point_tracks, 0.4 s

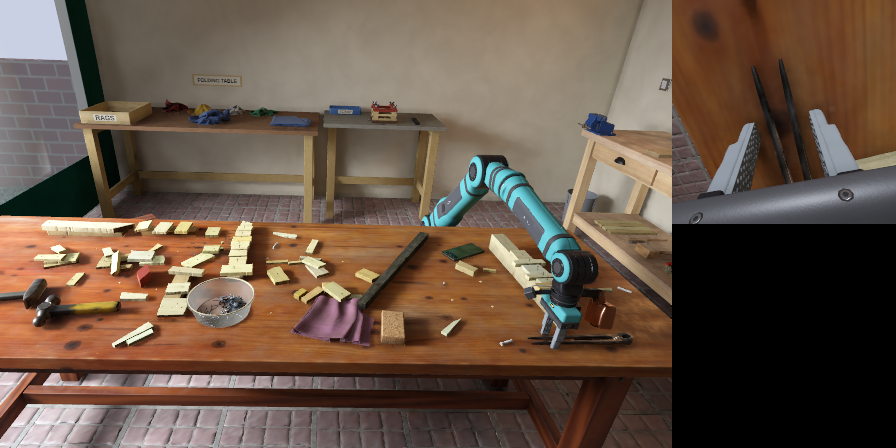R 584 309 1149, -4 90 44, -3 -44 90, 46. Base. Camera 1543, 4 -90 -44
0: (561.6, 300.3, 1.096)
1: (555.6, 344.8, 1.119)
2: (543.8, 328.4, 1.178)
base: (0.000, 0.000, 0.000)

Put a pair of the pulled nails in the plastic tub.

0: (561.4, 297.7, 1.093)
1: (555.3, 342.3, 1.116)
2: (543.6, 326.0, 1.175)
